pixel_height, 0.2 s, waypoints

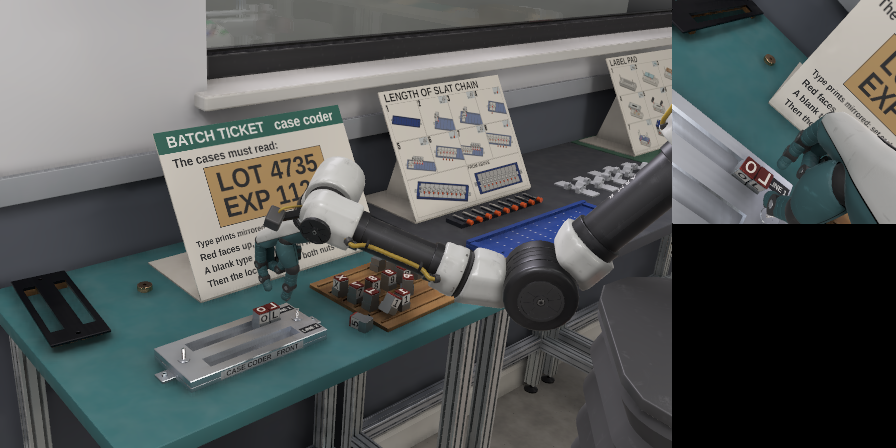R -68 561 1077, 0 100 0, -72 0 69, 14, tips 15 26 125, 16 67 126, 6 43 74, -10 39 65, -22 39 59. Base. Camera 637, 2 38 92, 100 -5 0

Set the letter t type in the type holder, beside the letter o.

R291282080500474500499t500500500i500500500m500500500r500501500l500500500 B500500500
